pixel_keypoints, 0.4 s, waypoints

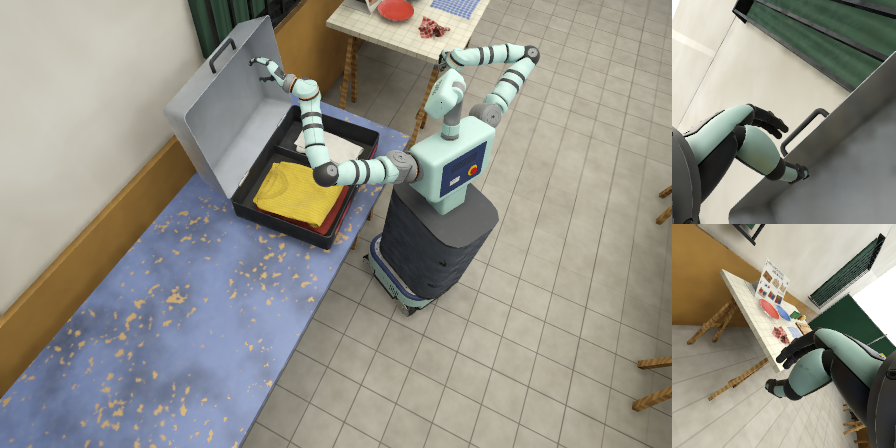R 480 -721 1918, -3 27 96, 1 -96 27, 26, tips 13 20 104, 18 58 105, 4 59 105. L -275 -537 1475, -86 -10 50, 34 60 72, 53, tips 12 -6 105, 18 -72 105, 3 -72 105. Base. Camera 1536, 4 -51 -86

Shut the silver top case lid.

R611237500604270500603257500 L448264496424280494416257499t500497500i500503500m500501500 B500500500
